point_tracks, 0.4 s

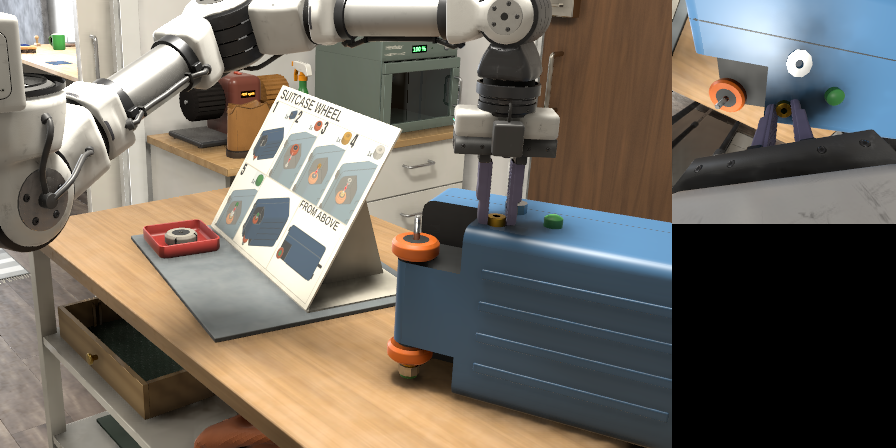R 187 -13 940, -2 95 32, 100 5 -8, 21. Camera 519, 2 -95 -32
0: (505.3, 109.1, 0.901)
1: (478.4, 210.9, 0.941)
2: (513.8, 212.6, 0.938)

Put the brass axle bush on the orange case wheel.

0: (490.6, 93.3, 0.901)
1: (473.2, 196.2, 0.940)
2: (490.8, 197.1, 0.939)
